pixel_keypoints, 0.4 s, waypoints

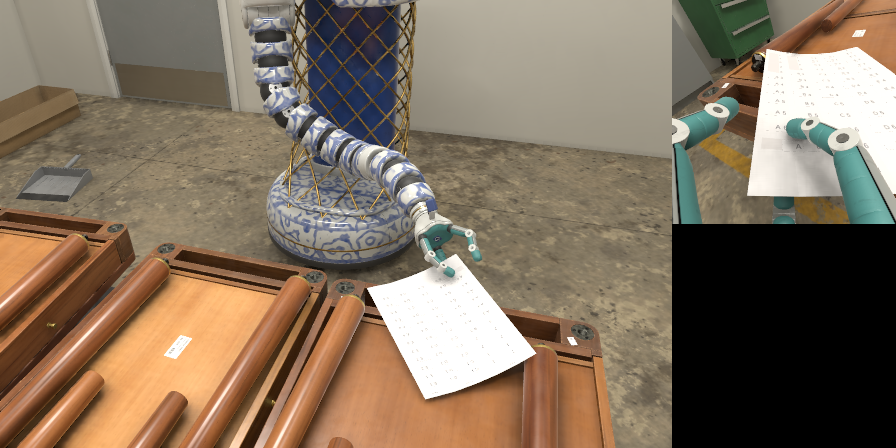R 247 97 1098, 29 73 -63, -74 58 34, 41, tips 0 -54 146, 10 6 146, -18 10 147. Camera 834, -2 -83 -55

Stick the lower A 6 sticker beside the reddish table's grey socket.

R604495494631561503601574502t500500500i500500500m500500500
